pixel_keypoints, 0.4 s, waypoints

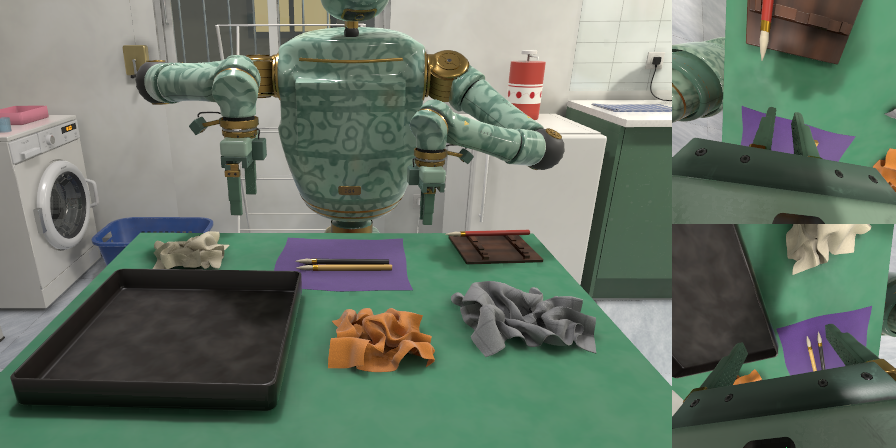R -175 -50 984, 0 93 37, 7 -37 93, 110. L 200 -16 1149, 0 93 35, 2 35 -93, 23. Base. Camera 479, -1 -93 -36

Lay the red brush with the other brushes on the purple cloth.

R404366500 L652405543650486540643475544 B500500500
